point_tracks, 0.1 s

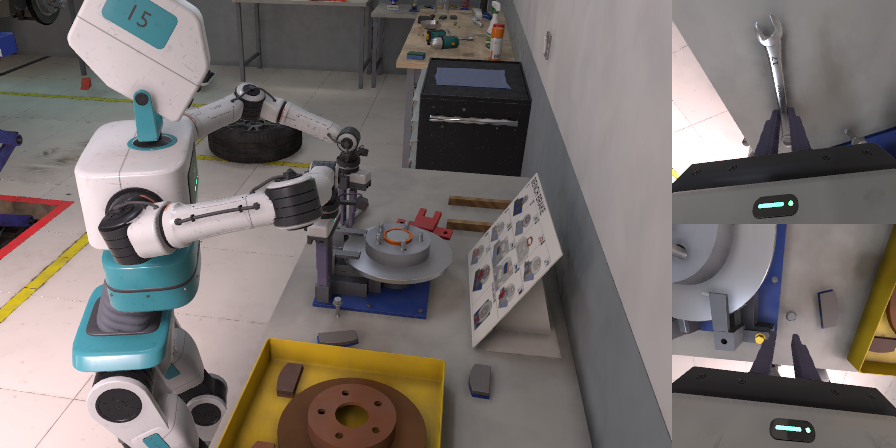R -27 122 1484, 0 88 47, -23 46 -86, 28. L 35 -11 1903, 0 89 46, 91 20 -37, 16. Base. Camera 909, 0 -88 -47
0: (323.5, 230.0, 1.428)
1: (326.2, 269.2, 1.505)
2: (321.2, 280.0, 1.463)
10: (347.1, 183.1, 1.847)
11: (352.0, 220.5, 1.896)
12: (341.1, 218.2, 1.910)
base: (0.000, 0.000, 0.000)

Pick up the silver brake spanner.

0: (326.2, 237.5, 1.374)
1: (328.8, 277.8, 1.451)
2: (323.8, 289.3, 1.410)
10: (338.5, 180.6, 1.797)
11: (341.3, 218.6, 1.848)
12: (335.1, 217.2, 1.856)
